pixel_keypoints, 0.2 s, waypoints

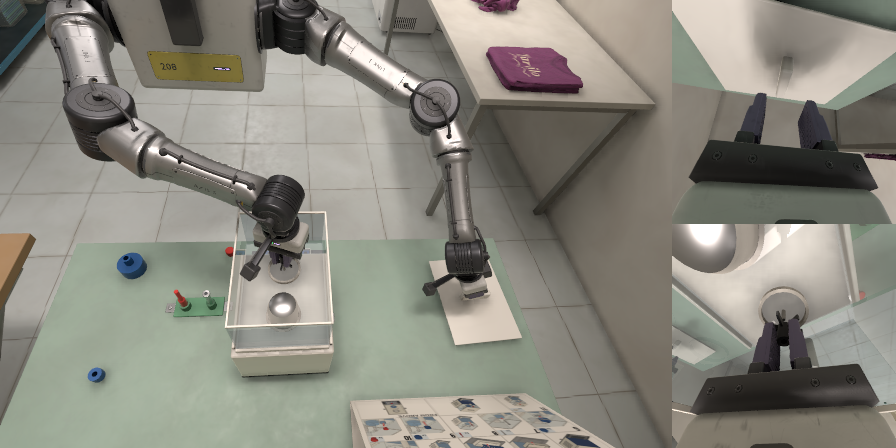R -111 66 734, -8 58 81, -96 -27 10, 15. L 345 153 889, 40 48 78, -12 -82 57, 42. Base. Camera 877, 8 -58 -81

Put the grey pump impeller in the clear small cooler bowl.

R444498505451550505442546503
